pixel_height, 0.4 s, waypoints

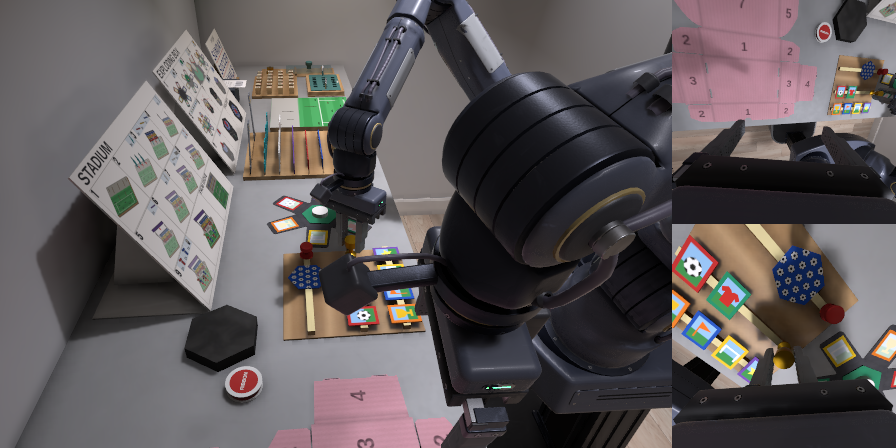R 36 520 699, 0 100 0, -82 0 57, 28. L 92 313 247, -1 97 26, -6 -26 96, 110. Base. Camera 567, 1 57 82, 100 -1 0

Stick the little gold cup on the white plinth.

R350239051499500500493 L441367254500501500500 B500499500
